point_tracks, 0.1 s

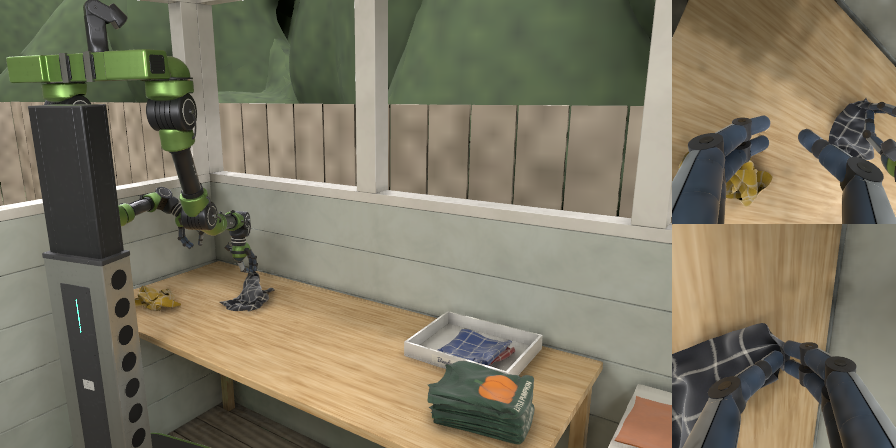R -360 191 2367, 28 70 65, 41 -70 58, 0, tips 0 -9 147, 12 8 148, -12 6 149. L -606 83 2389, 27 92 29, 94 -19 -27, 30, tips 0 24 145, 12 -23 147, -12 -23 146. Base. Camera 1659, -2 -97 -25
0: (239.2, 248.9, 2.288)
1: (249.2, 269.7, 2.361)
2: (251.5, 266.1, 2.373)
3: (0.000, -0.009, 0.147)
4: (0.012, 0.008, 0.148)
5: (-0.012, 0.006, 0.149)
10: (183.8, 216.7, 2.354)
11: (198.7, 241.4, 2.382)
12: (188.7, 243.5, 2.396)
13: (0.000, 0.024, 0.145)
14: (0.012, -0.023, 0.147)
15: (-0.012, -0.023, 0.146)
base: (0.000, 0.000, 0.000)

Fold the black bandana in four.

0: (239.0, 248.0, 2.286)
1: (249.0, 268.8, 2.359)
2: (251.3, 265.2, 2.371)
3: (0.000, 0.005, 0.141)
4: (0.012, -0.003, 0.144)
5: (-0.012, -0.006, 0.144)
10: (183.9, 216.7, 2.355)
11: (198.8, 241.4, 2.382)
12: (188.7, 243.5, 2.396)
13: (0.000, 0.024, 0.146)
14: (0.012, -0.024, 0.147)
